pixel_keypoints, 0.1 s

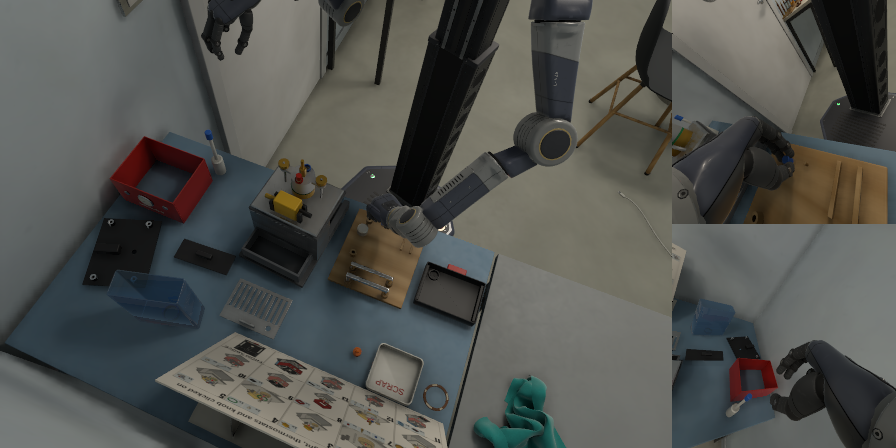R -229 -372 944, -25 58 77, -80 32 -50, 29, tips 15 24 124, 24 69 126, 7 69 125, -10 40 66, -21 39 60. L 129 -8 1164, -7 42 90, 37 85 -37, 5, tips 15 -36 124, 24 -55 125, 5 -57 125, -10 -41 57, -22 -41 52. Base. Camera 1068, 4 -48 -88

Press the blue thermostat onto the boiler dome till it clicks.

R396158500402238498384241502t500500500i500501499m500500500r500500500l500500500 L559446459551484464549476462t501488496i499506498m500506497r500500500l500499499 B500500500
